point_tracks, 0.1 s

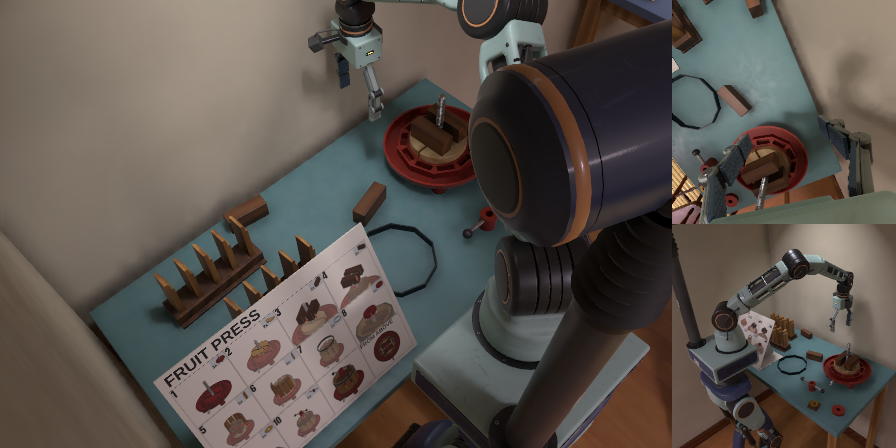R 49 -269 1323, 6 57 82, -51 -68 52, 110. Base. Camera 1919, -7 -57 -82
0: (356.1, 52.0, 1.225)
1: (374.7, 115.0, 1.289)
2: (342.3, 79.8, 1.357)
base: (0.000, 0.000, 0.000)

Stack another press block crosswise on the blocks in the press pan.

0: (360.0, 81.0, 1.231)
1: (369.3, 145.4, 1.291)
2: (354.3, 102.9, 1.366)
